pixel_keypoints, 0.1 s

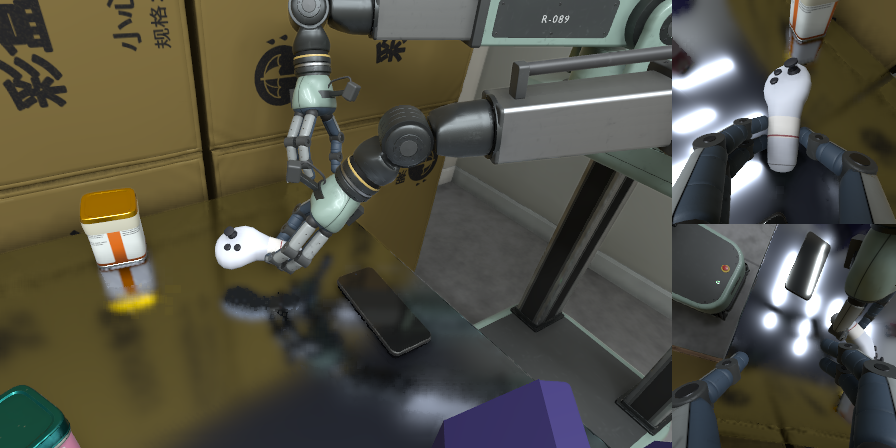R -26 -94 700, 7 97 21, -52 22 -83, 79, tips 0 -49 146, 12 48 147, -12 48 147. L -81 37 617, -68 59 44, 0 -60 80, 28, tips 0 22 145, 12 -23 147, -12 -22 146. Camera 466, 8 -80 -59

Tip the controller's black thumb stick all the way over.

R478305500500411503466420497t500500500i500500500m500500500 L474489440420556428417581445t500470486i500524491m500524491
